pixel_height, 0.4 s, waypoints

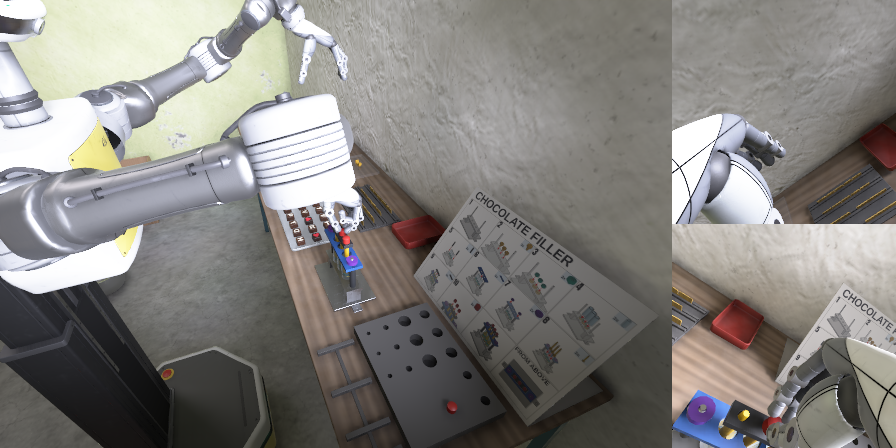R -5 497 650, -3 100 -1, 98 3 21, 4, tips 17 41 134, 26 61 135, 7 61 135, -11 44 67. L -46 226 990, 0 100 0, -94 0 -33, 104, tips 9 10 133, 25 -112 135, 6 -113 135, -11 -113 131. Base. Camera 697, -2 60 80, 100 4 0

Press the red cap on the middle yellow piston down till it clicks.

R341225201501500497502t500499500i500501500m500501500r500500500 L322076472 B500500500
